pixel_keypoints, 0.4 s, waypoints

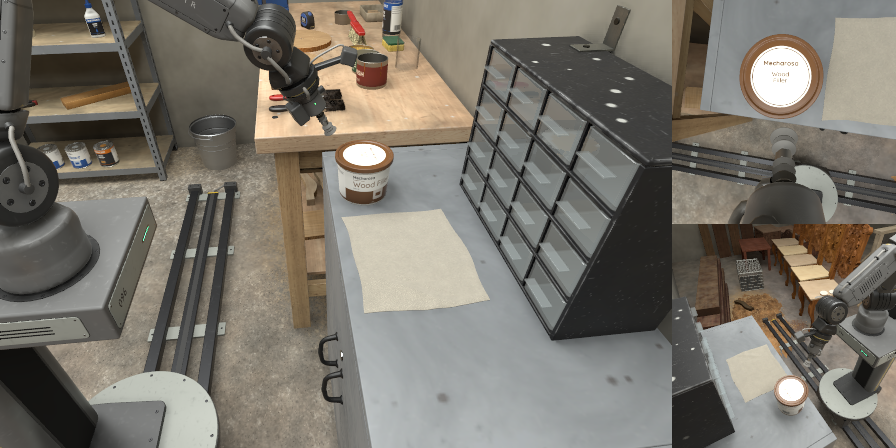R -10 -170 774, 44 55 71, 45 55 -71, 40. Base. Camera 1420, -1 -77 -64

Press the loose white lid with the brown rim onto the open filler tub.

R438287483476347483489365482 B500500500
